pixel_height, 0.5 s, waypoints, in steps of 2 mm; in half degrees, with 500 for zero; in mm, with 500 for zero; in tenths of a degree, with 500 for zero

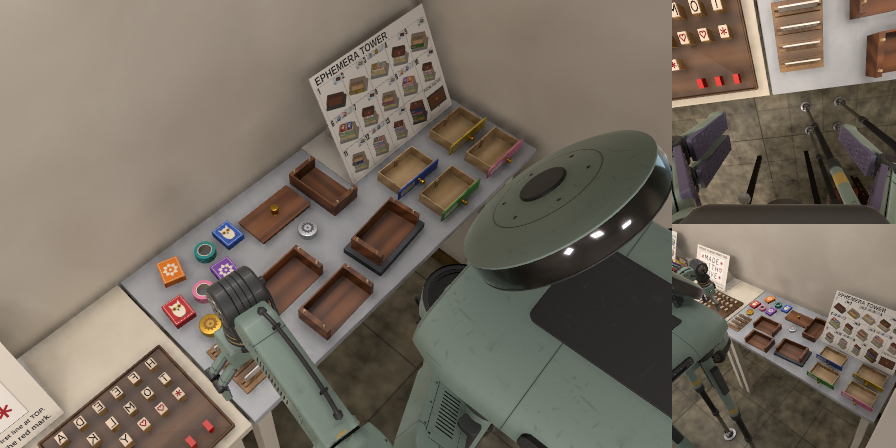R -141 1001 425, -1 100 -1, 78 1 62, 114. Base. Camera 2005, 0 81 59, 100 0 0

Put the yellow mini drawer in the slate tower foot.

R294318494501524499435 B500500500
